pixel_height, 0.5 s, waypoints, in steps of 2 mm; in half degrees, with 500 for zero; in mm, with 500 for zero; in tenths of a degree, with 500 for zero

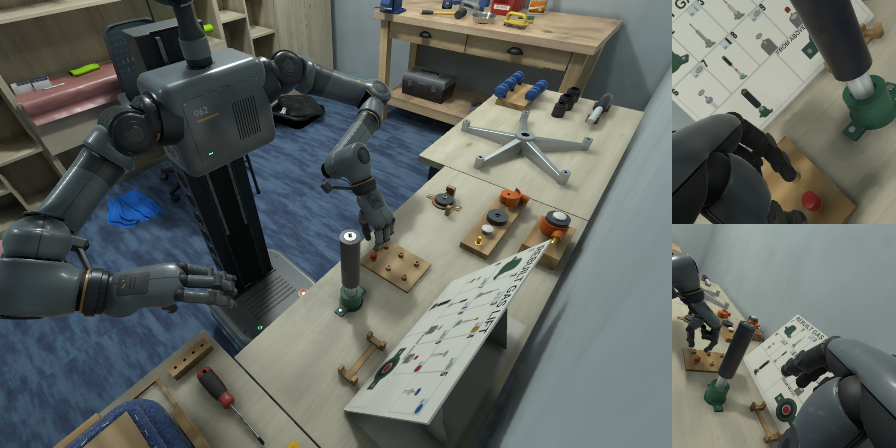R -250 483 342, 33 91 26, 92 -37 11, 96, tips 17 -13 122, 29 106 123, 6 107 125, -18 107 121. L 74 669 636, 1 100 -2, -57 2 82, 15, tips 17 -25 123, 25 -68 125, 6 -44 75, -13 -40 67. Base. Camera 1525, -3 69 73, 100 4 0

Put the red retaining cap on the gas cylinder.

R199296521 L375252408500500500501t500500500i500500499m500500500r500500500 B500500500
